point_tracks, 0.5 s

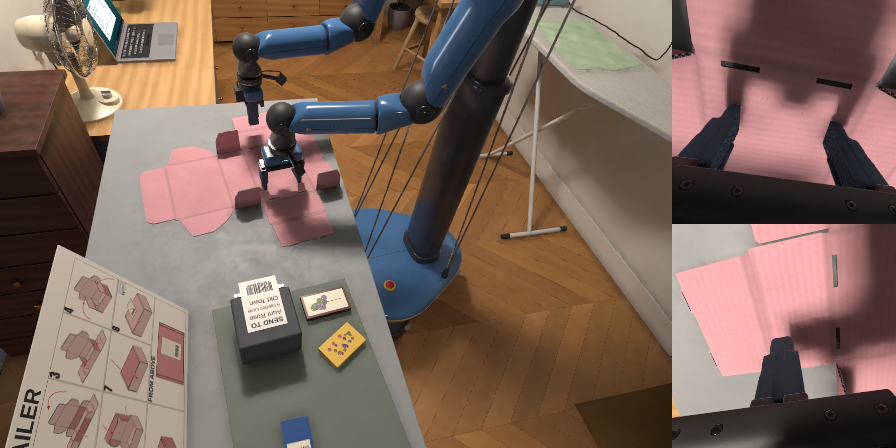R -247 -310 1269, -7 65 76, 37 72 -58, 0. L -149 -120 1164, -12 55 83, -93 23 -28, 85. Base. Camera 833, 7 -65 -76
0: (249.3, 83.1, 1.178)
1: (251.7, 117.2, 1.275)
2: (253.3, 121.1, 1.263)
10: (280.9, 148.8, 1.065)
11: (261.7, 183.1, 1.149)
12: (298.8, 175.2, 1.179)
base: (0.000, 0.000, 0.000)

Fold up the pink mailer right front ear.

0: (283.0, 80.5, 1.239)
1: (283.0, 113.2, 1.336)
2: (284.9, 116.9, 1.325)
10: (281.9, 153.2, 1.076)
11: (262.6, 186.6, 1.161)
12: (299.5, 178.7, 1.191)
